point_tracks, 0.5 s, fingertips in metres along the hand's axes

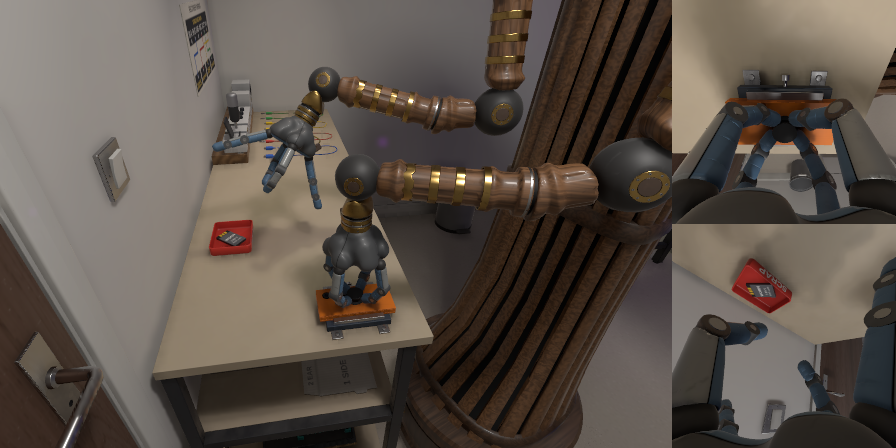R -174 -104 919, -52 85 11, 24 27 -93, 70, tips 0 -45 177, 144 0 159, 0 45 178, -146 0 157. L 40 153 796, 0 84 55, 58 -45 68, 28, tips 0 23 172, 21 1 173, 2 -25 174, -26 3 174. Base. Camera 1415, 1 -83 -56
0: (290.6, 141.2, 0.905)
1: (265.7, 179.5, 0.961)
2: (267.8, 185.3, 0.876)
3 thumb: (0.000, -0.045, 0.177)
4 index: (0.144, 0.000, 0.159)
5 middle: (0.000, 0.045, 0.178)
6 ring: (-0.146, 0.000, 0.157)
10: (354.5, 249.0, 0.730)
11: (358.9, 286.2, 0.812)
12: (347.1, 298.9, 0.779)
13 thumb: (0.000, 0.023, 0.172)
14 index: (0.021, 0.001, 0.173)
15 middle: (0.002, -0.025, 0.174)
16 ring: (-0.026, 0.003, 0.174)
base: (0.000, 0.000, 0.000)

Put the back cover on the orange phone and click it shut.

0: (290.6, 141.3, 0.905)
1: (265.8, 179.6, 0.961)
2: (267.9, 185.4, 0.877)
4 index: (0.147, 0.000, 0.157)
6 ring: (-0.146, 0.000, 0.158)
10: (354.6, 245.9, 0.726)
11: (359.4, 282.9, 0.810)
12: (346.5, 296.6, 0.774)
13 thumb: (0.000, 0.025, 0.172)
14 index: (0.023, 0.001, 0.173)
15 middle: (0.002, -0.027, 0.174)
16 ring: (-0.028, 0.003, 0.174)
